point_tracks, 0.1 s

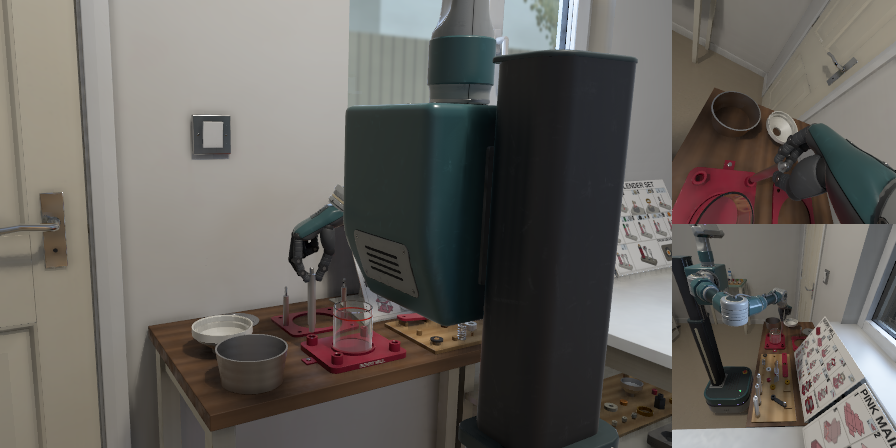R -45 97 1105, -2 98 17, -99 0 -12, 7, tips 15 36 124, 24 59 125, 6 56 125, -10 43 56, -22 42 51. Base. Camera 445, 2 -98 -18
0: (312.3, 212.1, 1.084)
1: (318.4, 273.3, 1.106)
2: (304.7, 273.5, 1.103)
3: (0.015, 0.036, 0.124)
4: (0.024, 0.059, 0.125)
5: (0.006, 0.056, 0.125)
6: (-0.010, 0.043, 0.056)
7: (-0.022, 0.042, 0.051)
base: (0.000, 0.000, 0.000)

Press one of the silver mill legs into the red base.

0: (312.3, 213.3, 1.084)
1: (316.6, 274.4, 1.106)
2: (306.3, 274.5, 1.104)
3: (0.016, 0.045, 0.121)
4: (0.023, 0.053, 0.123)
5: (0.006, 0.053, 0.124)
